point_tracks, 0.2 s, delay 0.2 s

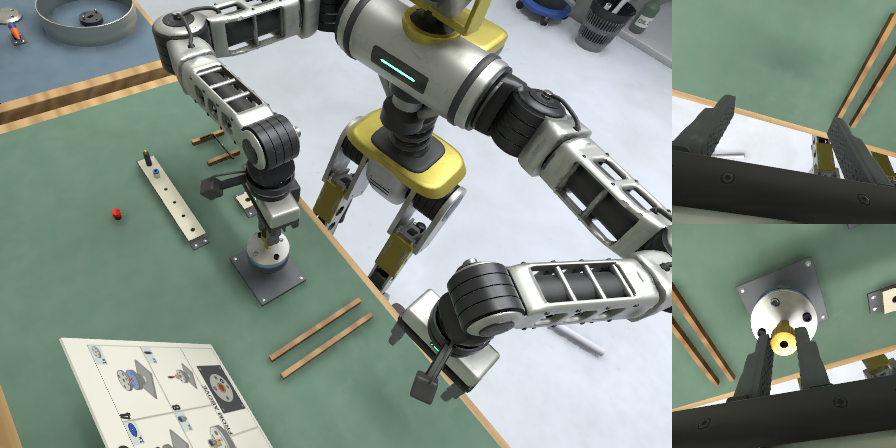R -115 13 738, -14 57 81, -49 -75 45, 23. L 121 195 604, -14 57 81, -67 -66 35, 90. Base. Camera 756, 14 -57 -81
0: (269.0, 185.1, 0.641)
1: (273.0, 240.1, 0.728)
2: (262.6, 221.2, 0.747)
10: (452.2, 330.5, 0.508)
11: (393.5, 333.3, 0.624)
12: (451.4, 394.1, 0.585)
base: (0.000, 0.000, 0.000)

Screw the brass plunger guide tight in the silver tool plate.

0: (269.1, 185.2, 0.641)
1: (265.3, 234.9, 0.732)
2: (270.2, 226.1, 0.744)
